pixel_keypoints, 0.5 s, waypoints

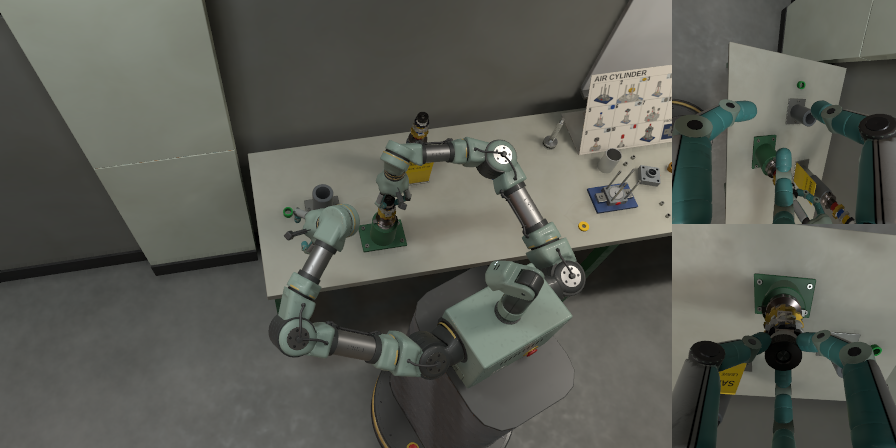R 161 -73 1875, -2 46 89, -97 -24 10, 30, tips 0 -23 146, 19 11 146, -21 11 146. L -74 16 1666, -35 9 93, -68 -71 -19, 60, tips 0 38 147, 33 -19 147, -33 -19 147. Base. Camera 2692, 2 -47 -88

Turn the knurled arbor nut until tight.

R556431499561456504543468494t500495500i504502501m496502501 L486502500460490500483525501t500501500i501500500m499500500 B500500500
